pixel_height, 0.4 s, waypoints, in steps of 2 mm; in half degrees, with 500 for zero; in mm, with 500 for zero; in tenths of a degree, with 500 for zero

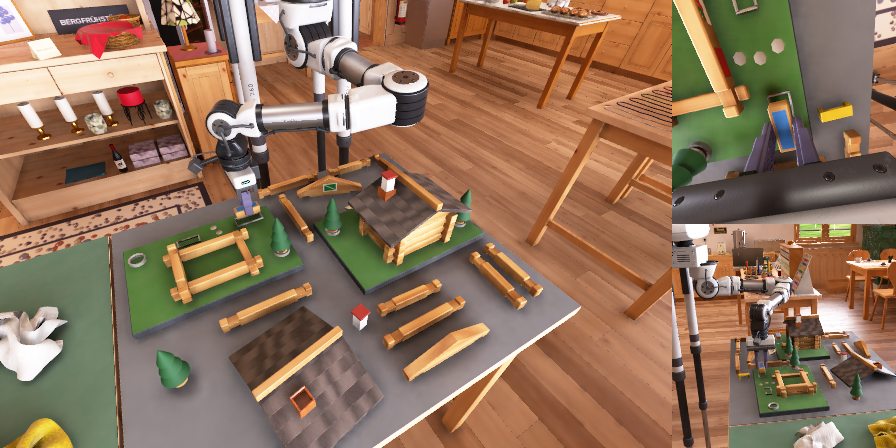R -221 512 626, 0 100 0, -49 0 87, 22. Base. Camera 1372, 0 67 74, 100 0 0

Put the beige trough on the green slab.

R246210424500500500478 B499500500
